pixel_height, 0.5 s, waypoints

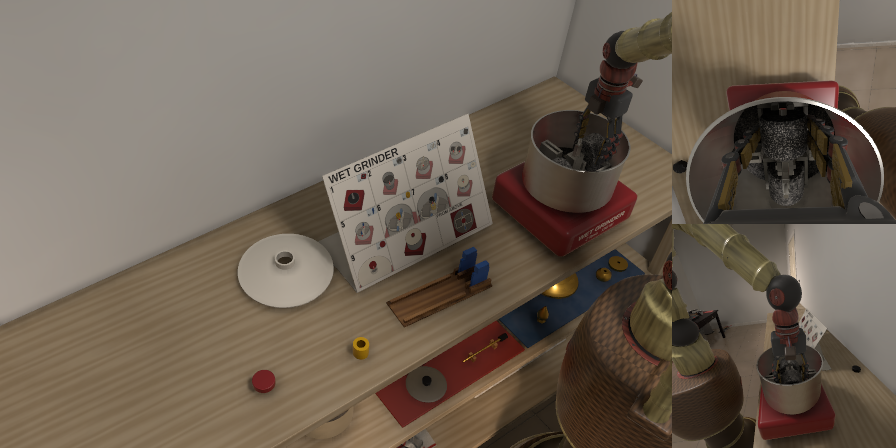R 626 1161 1363, 0 100 0, 54 0 -84, 70. Base. Camera 1360, 0 73 69, 100 1 0

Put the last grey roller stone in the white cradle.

R590149189500500500491 B500500500
